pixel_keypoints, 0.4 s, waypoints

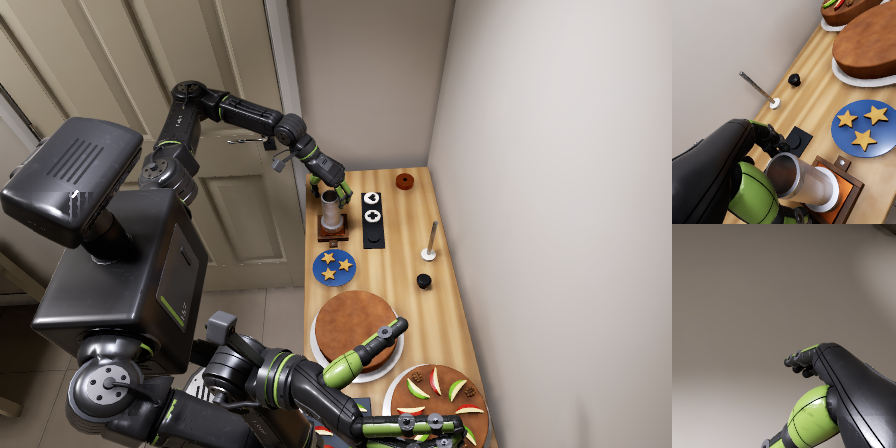R 86 150 414, 92 -39 4, 29 60 -75, 96, tips 15 -12 123, 21 106 124, 4 106 125, -13 107 122, -28 104 102. L -18 -71 1143, 5 62 78, -90 -32 31, 64, tips 14 -7 124, 24 -86 125, 6 -86 125, -10 -40 66, -21 -39 60. Base. Camera 992, -5 -62 -78

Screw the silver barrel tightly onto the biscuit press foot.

R475792500561652499612802499 L490414499476465484509455515t500500500i500500500m500500500r500500499l500500500 B500500500
